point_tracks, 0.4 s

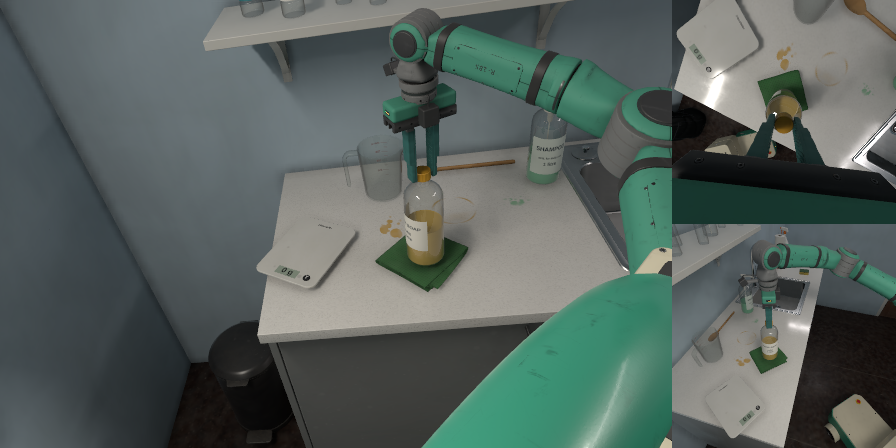R 174 -105 1015, 14 77 62, 92 -33 20, 33. Camera 825, -14 -77 -62
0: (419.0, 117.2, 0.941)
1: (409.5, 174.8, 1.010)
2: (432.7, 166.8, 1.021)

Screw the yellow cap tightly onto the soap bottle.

0: (418.9, 118.0, 0.939)
1: (411.1, 174.1, 1.012)
2: (431.1, 168.9, 1.016)
